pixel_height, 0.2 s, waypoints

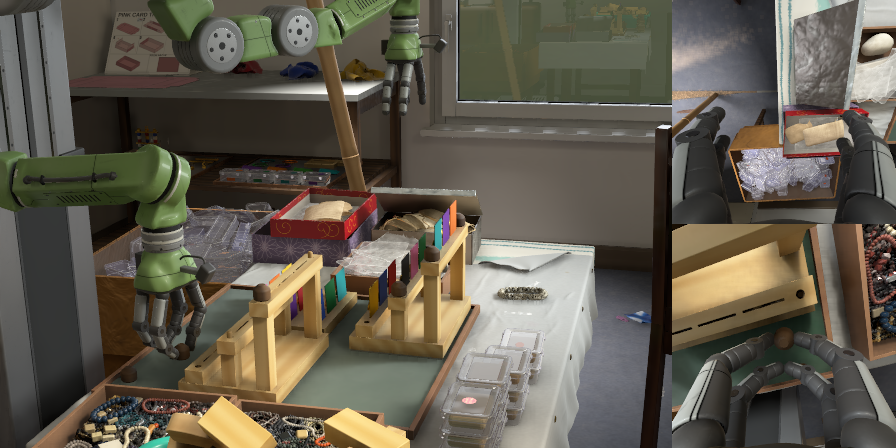R -257 555 1345, 1 100 0, -55 0 -84, 18, tips 18 -17 147, 18 18 146, -18 7 143, -18 -7 143. L 137 327 2090, 0 100 0, -35 0 -94, 126, tips 18 74 147, 18 -74 147, -18 -74 147, -18 74 147. Base. Camera 621, -1 27 96, 100 3 0

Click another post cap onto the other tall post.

R194312107500500500485t500508498i500490497m500500501r500500501 L404103294500500500500 B500500500
